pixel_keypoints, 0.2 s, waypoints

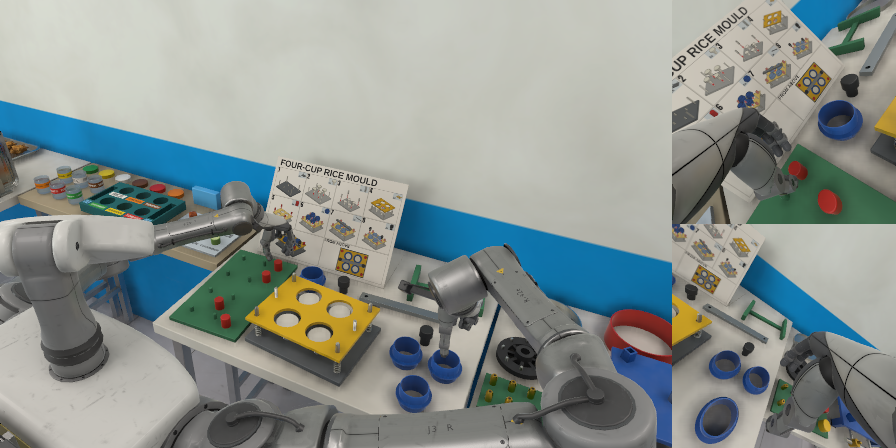R 230 222 1003, -3 85 52, 51 -44 74, 77, tips 11 5 134, 26 97 136, 7 98 135, -11 43 71. L -167 84 1437, -3 85 52, -77 31 -56, 37, tips 14 -24 134, 26 -77 136, 7 -77 135, -11 -43 71. Base. Camera 893, 3 -85 -52

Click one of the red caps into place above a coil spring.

R621593501603686498620641503t500500500i500501500m500500500r500500500 L440489500431548499451536502t500500500r500500500 B500500500
